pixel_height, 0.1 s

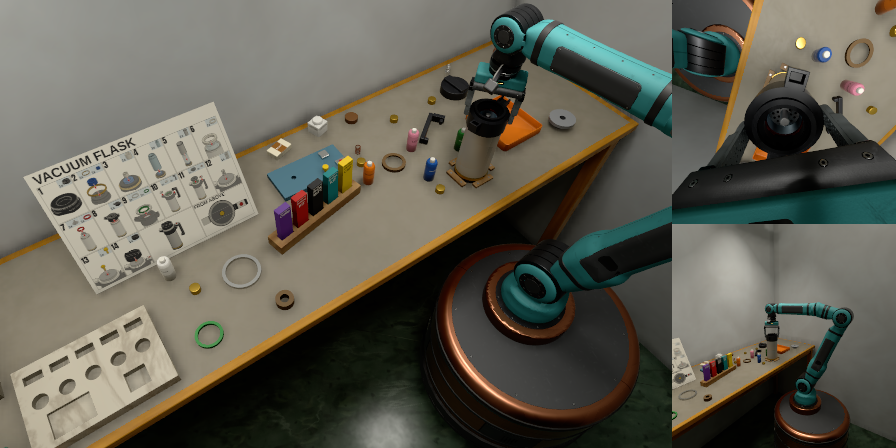R 377 809 937, -1 100 -1, -95 0 32, 95. Camera 1017, 0 80 60, 100 -1 0

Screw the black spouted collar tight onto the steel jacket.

R488113207500564500490
